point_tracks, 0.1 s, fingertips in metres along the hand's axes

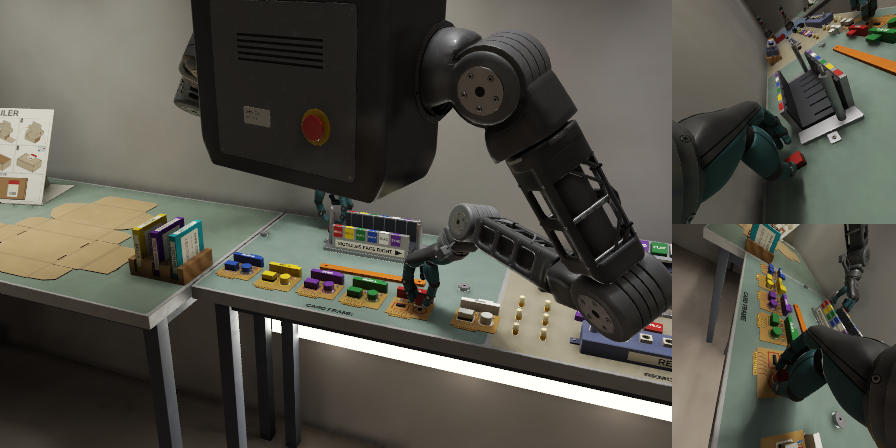R 175 152 1249, 0 92 38, -65 -29 70, 16, tips 15 31 124, 24 62 125, 6 62 125, -10 43 56. L -6 -18 1653, 9 93 36, -97 0 25, 28, tips 15 -25 124, 24 -68 126, 6 -68 125, -10 -40 66. Base. Camera 650, 0 -93 -38
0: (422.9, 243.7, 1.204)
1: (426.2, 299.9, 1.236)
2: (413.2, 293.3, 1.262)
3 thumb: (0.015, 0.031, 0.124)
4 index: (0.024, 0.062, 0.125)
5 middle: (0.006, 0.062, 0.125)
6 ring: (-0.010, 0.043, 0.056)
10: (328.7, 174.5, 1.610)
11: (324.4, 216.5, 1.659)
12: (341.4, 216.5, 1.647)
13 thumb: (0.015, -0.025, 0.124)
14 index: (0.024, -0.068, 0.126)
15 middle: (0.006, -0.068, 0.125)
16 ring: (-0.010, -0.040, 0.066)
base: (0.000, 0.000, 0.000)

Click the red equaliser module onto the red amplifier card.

0: (422.8, 245.8, 1.209)
1: (423.3, 300.2, 1.247)
2: (415.7, 296.4, 1.262)
3 thumb: (0.017, 0.045, 0.120)
4 index: (0.022, 0.054, 0.123)
5 middle: (0.006, 0.056, 0.122)
6 ring: (-0.010, 0.042, 0.056)
10: (327.9, 180.8, 1.616)
11: (324.9, 222.5, 1.664)
12: (339.4, 222.4, 1.654)
13 thumb: (0.015, -0.027, 0.124)
14 index: (0.024, -0.062, 0.126)
15 middle: (0.006, -0.063, 0.125)
16 ring: (-0.010, -0.041, 0.065)
